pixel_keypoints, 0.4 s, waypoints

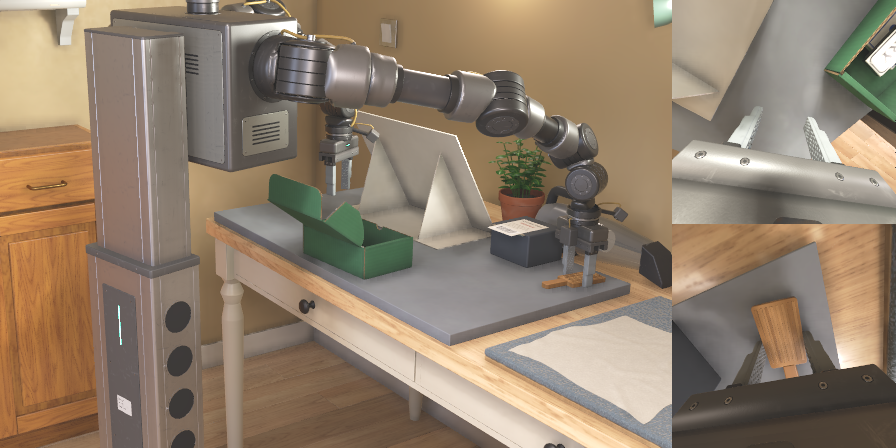R 510 111 2033, -1 95 30, 45 27 -85, 51. L 6 -89 2328, -1 96 29, -51 24 -82, 59. Base. Camera 733, 1 -96 -29

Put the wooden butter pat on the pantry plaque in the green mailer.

R746465493731540491750553495 L502371500 B500500500
